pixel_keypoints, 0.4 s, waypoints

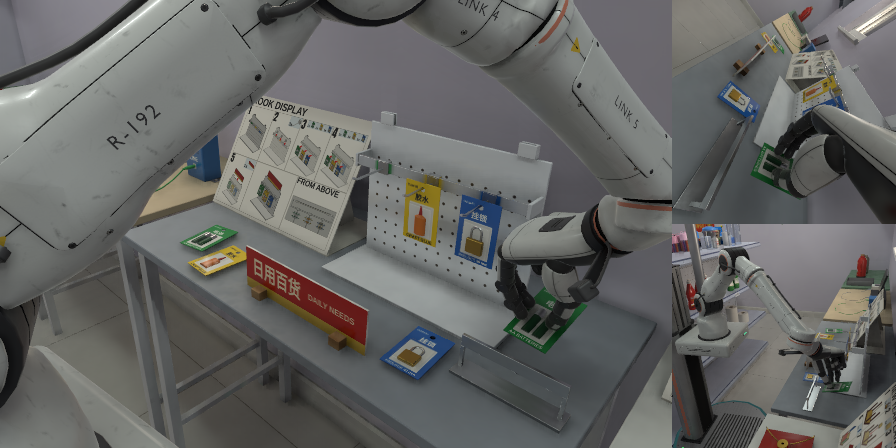R 298 129 765, 23 76 61, -59 -39 71, 25, tips 19 44 177, 33 88 178, 9 93 178, -14 60 80, -31 59 72. Base. Camera 542, 1 -90 -43

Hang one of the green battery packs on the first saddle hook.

R621523453652592485635577470t504517495i499492498m499493497r500500500l501499500 B500500500
